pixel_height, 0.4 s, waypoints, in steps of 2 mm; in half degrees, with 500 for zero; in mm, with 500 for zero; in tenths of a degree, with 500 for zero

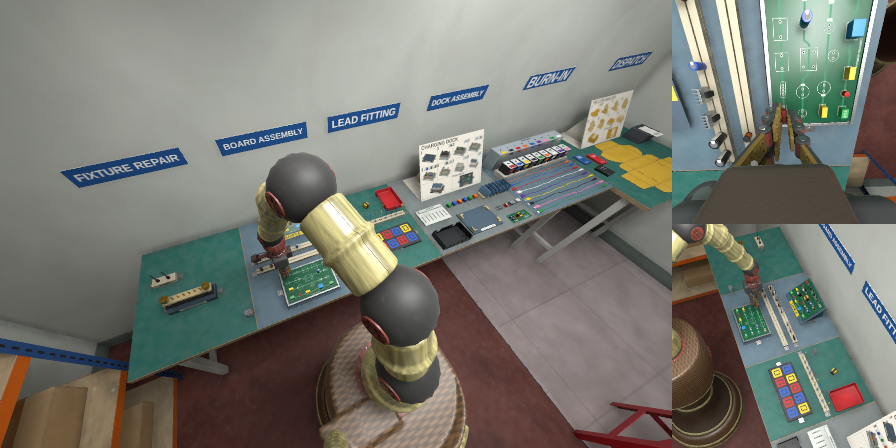R -205 883 424, 0 100 0, 38 0 -93, 8. Base. Camera 1741, 0 79 61, 100 0 0

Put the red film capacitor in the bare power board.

R285272426500499500497 B500500500
